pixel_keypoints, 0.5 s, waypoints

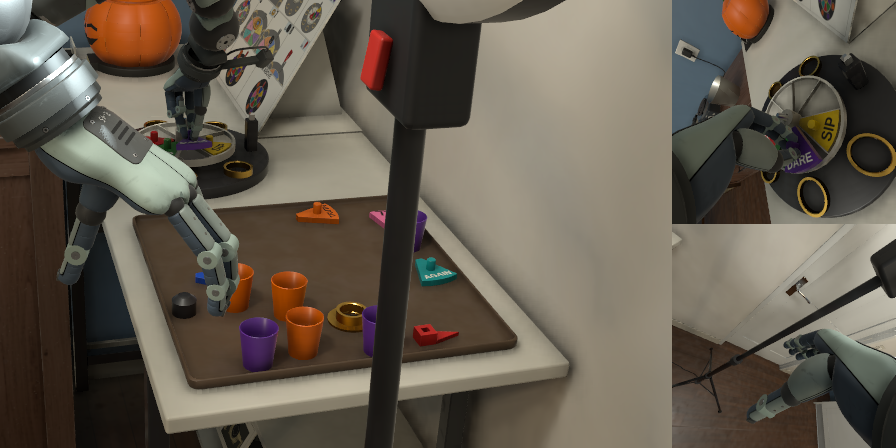R -122 34 708, -6 90 44, 99 10 -6, 81, tips 13 -10 103, 18 89 104, 3 90 105, -11 90 102. L -219 -140 1687, -3 95 32, 57 28 -78, 4, tips 12 -31 104, 20 -48 105, 5 -47 105, -8 -36 47. Base. Camera 707, 6 -90 -44

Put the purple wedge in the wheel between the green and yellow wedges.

R308314501 L348247509358365503351364501t502489496i498508497m500504499r500500500 B500500500
